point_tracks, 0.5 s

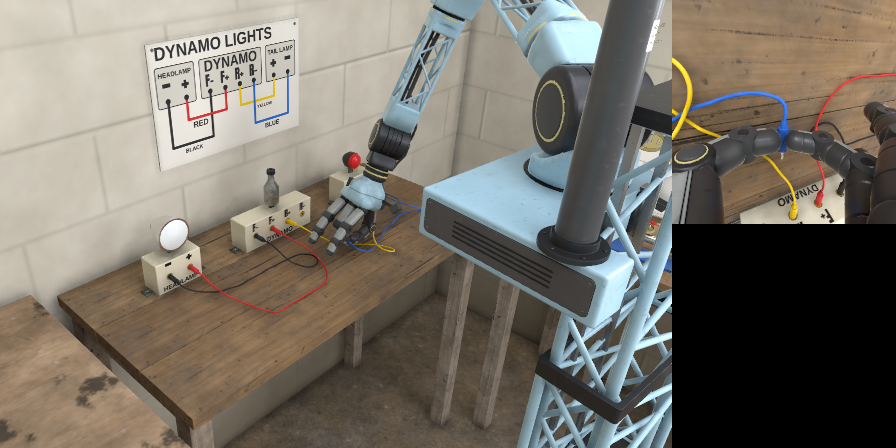R 28 46 1528, -36 90 25, -61 -3 -79, 3, tips 0 -15 157, 30 94 176, 0 11 160, -30 95 176. Base. Camera 1692, 3 -87 -50
0: (363.9, 198.0, 1.498)
1: (348.7, 241.5, 1.537)
2: (343.2, 241.5, 1.519)
3: (0.000, -0.015, 0.157)
4: (0.030, 0.094, 0.176)
5: (0.000, 0.011, 0.160)
6: (-0.030, 0.095, 0.176)
base: (0.000, 0.000, 0.000)

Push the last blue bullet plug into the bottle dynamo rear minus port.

0: (363.1, 217.7, 1.456)
1: (355.3, 257.7, 1.522)
2: (350.0, 260.1, 1.508)
3: (0.000, 0.001, 0.146)
4: (0.030, 0.095, 0.176)
5: (0.000, -0.017, 0.139)
